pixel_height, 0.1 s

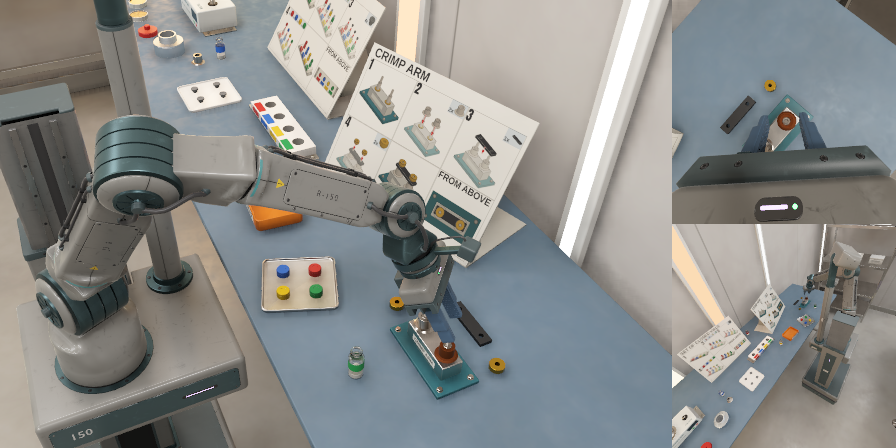R 180 813 708, 43 89 -14, -33 1 -94, 42. Base. Camera 929, 0 65 76, 100 0 0

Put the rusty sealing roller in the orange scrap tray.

R447333092500500500500 B500500500
